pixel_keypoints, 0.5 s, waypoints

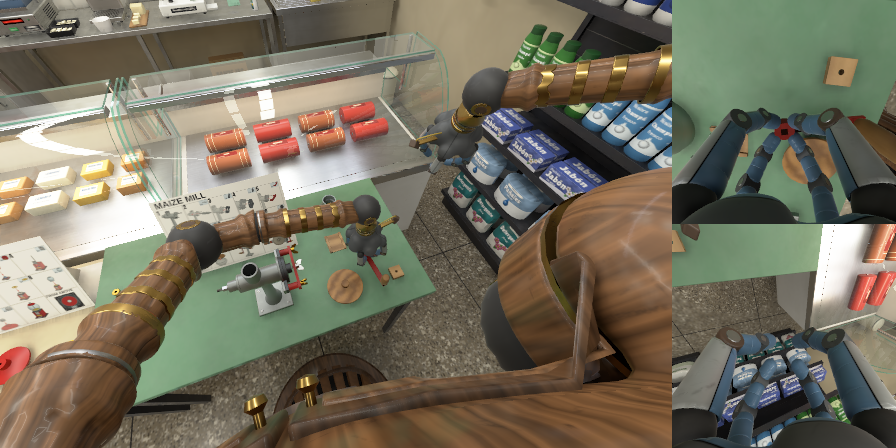R 307 -202 764, 8 17 98, 48 -87 12, 40, tips 0 -30 179, 30 0 179, 0 29 179, -29 0 178. L 109 102 930, 10 50 86, 94 23 -25, 23, tips 0 21 178, 20 0 177, 0 -21 177, -23 0 178. Base. Camera 901, 0 -56 -83

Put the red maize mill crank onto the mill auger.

R616368499597411499605386499t500500500i499500500m500500500r500501500 L501510375516530389508529390t500474483i467499477m500536476r538499473 B500500500
